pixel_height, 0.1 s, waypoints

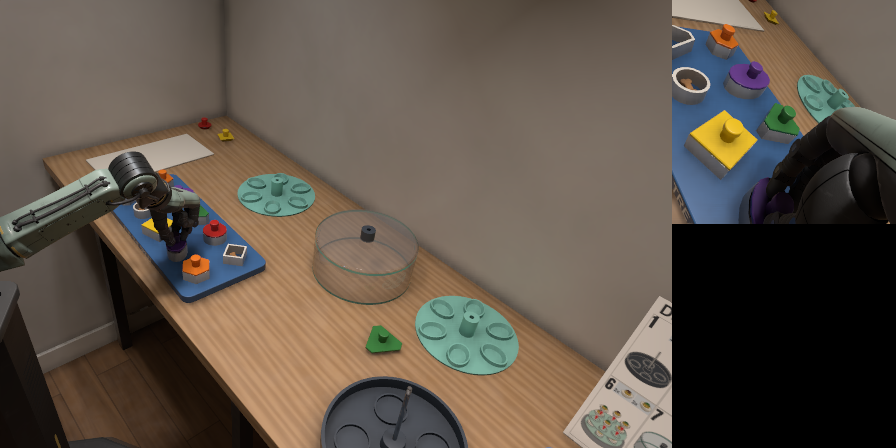R -297 737 933, 0 100 0, 36 0 93, 11, tips 19 42 148, 31 73 150, 8 71 150, -14 51 67. Base. Camera 812, 6 58 81, 99 -10 0

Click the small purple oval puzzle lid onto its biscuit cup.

R174238065499501499489t501512496i499493498m501495498r500500500 B500500501
